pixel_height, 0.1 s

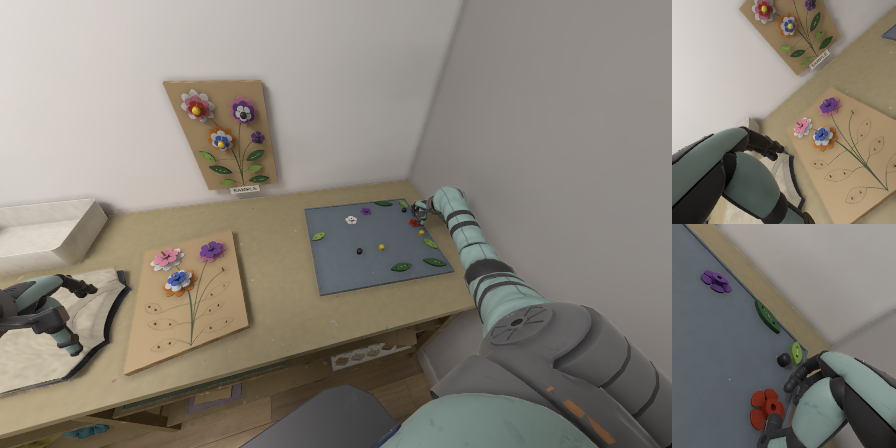R 335 583 626, 0 100 0, -15 0 99, 17, tips 14 19 90, 14 60 92, 5 37 62. L -368 354 141, 0 100 0, 50 0 -87, 81, tips 13 10 103, 18 -89 104, 3 -90 105. Base. Head -30 40. Camera 607, 3 70 71, 100 -5 0

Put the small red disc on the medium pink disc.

R414221011500500500501t500500500i500500500m500500500 L080316253 B500500500
